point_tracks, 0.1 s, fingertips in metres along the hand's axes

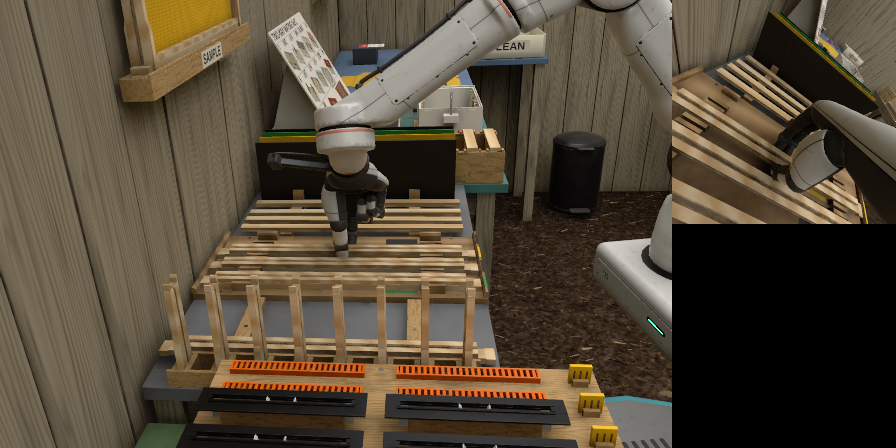R 15 40 1140, 3 91 41, 11 -41 91, 22, tips 21 40 177, 33 84 178, 9 83 177, -15 61 79, -31 59 72. Base. Camera 537, -5 -91 -42
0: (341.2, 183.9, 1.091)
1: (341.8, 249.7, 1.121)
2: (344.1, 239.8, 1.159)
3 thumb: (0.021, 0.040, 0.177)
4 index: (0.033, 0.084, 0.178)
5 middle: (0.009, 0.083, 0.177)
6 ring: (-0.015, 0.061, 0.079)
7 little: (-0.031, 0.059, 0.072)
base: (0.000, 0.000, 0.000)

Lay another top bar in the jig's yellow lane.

0: (341.2, 183.9, 1.091)
1: (341.8, 250.0, 1.120)
2: (344.2, 239.5, 1.160)
3 thumb: (0.021, 0.039, 0.177)
4 index: (0.033, 0.085, 0.178)
5 middle: (0.009, 0.085, 0.178)
